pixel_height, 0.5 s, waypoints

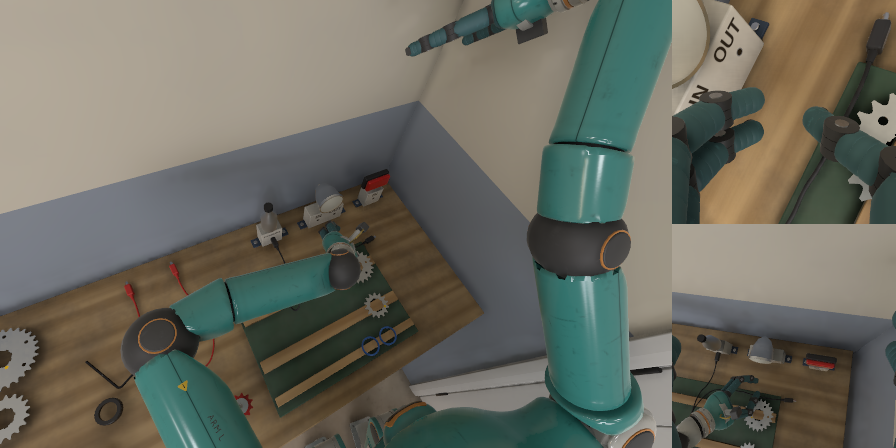R 209 243 496, -49 75 46, 74 8 66, 126, tips 0 -75 146, 12 74 147, -12 74 147. L 120 704 385, 11 73 68, 76 37 -53, 24, tips 0 21 146, 12 -20 147, -12 -20 147. Camera 771, 13 85 51, 99 -16 0

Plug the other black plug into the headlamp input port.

R444038528 L362233084492540501501t500500500i500500501m500500500
